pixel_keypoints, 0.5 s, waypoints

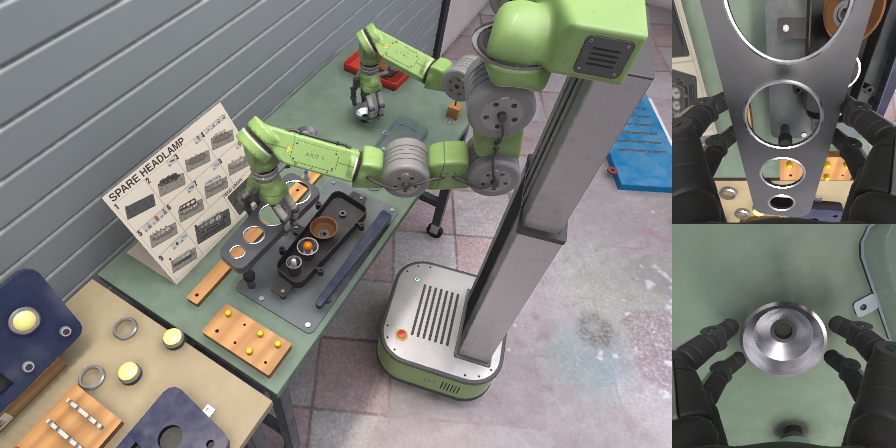R 102 -385 1633, 0 61 79, 46 70 -54, 82, tips 18 -49 146, 18 49 146, -18 49 146, -18 -48 146. L -157 -18 1196, 0 62 79, 83 44 -34, 91, tips 19 54 147, 18 -54 147, -18 -51 147, -18 52 146. Base. Camera 1094, 0 -61 -79

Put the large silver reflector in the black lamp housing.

R531282500523316497536339503t500506500i500492500m500496500r500504500 L430438500451501502420475498t500468497i499548492m499545491r499457492 B500500500
